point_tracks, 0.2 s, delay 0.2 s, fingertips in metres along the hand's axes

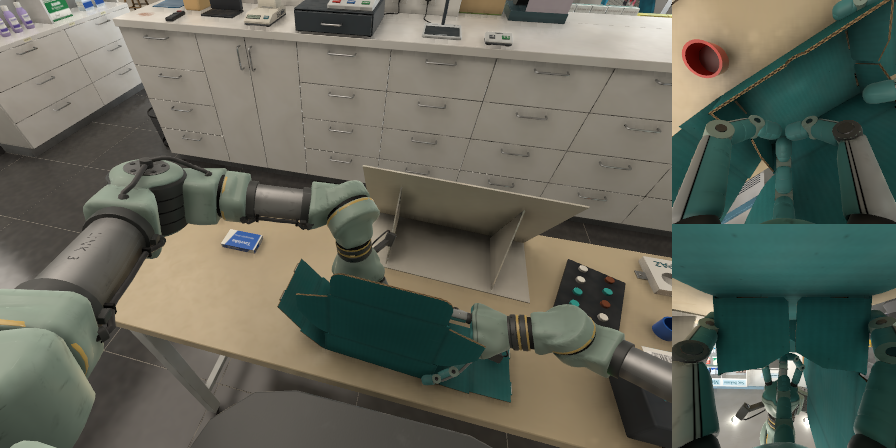R 173 204 644, -87 11 49, -46 23 -86, 133, tips 0 -78 148, 78 50 140, -46 27 153. L 54 161 653, 15 77 62, 94 8 -33, 6, tips 0 10 132, 10 -6 133, -9 -6 133. Base. Camera 665, 0 -70 -72
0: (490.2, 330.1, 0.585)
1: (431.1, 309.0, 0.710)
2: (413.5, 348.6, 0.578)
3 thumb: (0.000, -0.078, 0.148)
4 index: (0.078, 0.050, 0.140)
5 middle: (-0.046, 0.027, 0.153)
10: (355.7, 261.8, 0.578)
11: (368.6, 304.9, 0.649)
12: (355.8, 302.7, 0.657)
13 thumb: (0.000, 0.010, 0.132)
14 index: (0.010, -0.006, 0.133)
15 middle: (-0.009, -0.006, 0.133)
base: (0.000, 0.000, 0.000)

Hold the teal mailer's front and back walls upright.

0: (490.5, 330.5, 0.584)
1: (430.8, 310.4, 0.704)
2: (414.2, 347.6, 0.580)
3 thumb: (-0.001, -0.071, 0.150)
4 index: (0.070, 0.036, 0.146)
5 middle: (-0.053, 0.030, 0.151)
10: (355.8, 262.1, 0.578)
11: (368.5, 305.1, 0.649)
12: (356.0, 303.0, 0.657)
14 index: (0.009, -0.006, 0.133)
15 middle: (-0.010, -0.006, 0.133)
